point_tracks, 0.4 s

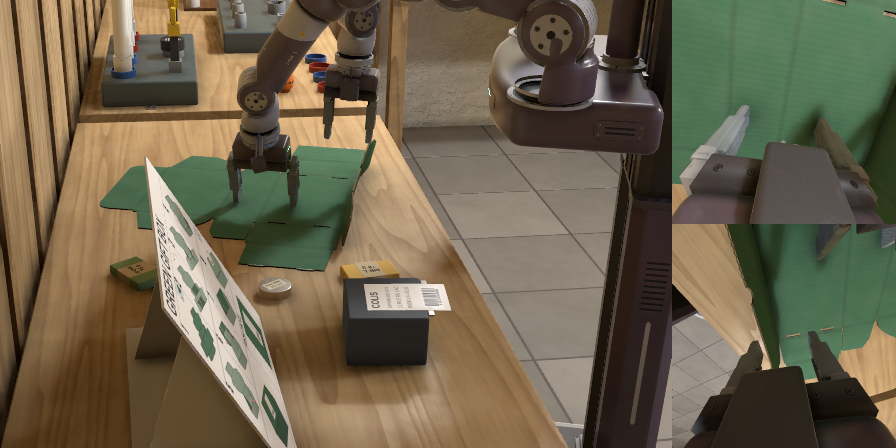R 23 -170 1941, -6 90 44, -99 -12 10, 66. L -128 -52 1898, 2 78 63, 99 8 -14, 94. Base. Camera 1568, 2 -91 -42
0: (352.1, 70.0, 1.888)
1: (370.4, 134.4, 1.937)
2: (324.6, 129.3, 1.945)
10: (260.0, 139.9, 1.823)
11: (295.3, 196.8, 1.890)
12: (234.1, 191.9, 1.906)
base: (0.000, 0.000, 0.000)

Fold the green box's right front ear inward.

0: (388.2, 60.1, 1.941)
1: (417.3, 118.4, 1.980)
2: (378.9, 123.3, 1.994)
10: (293.8, 133.4, 1.808)
11: (328.2, 190.7, 1.877)
12: (266.3, 186.0, 1.892)
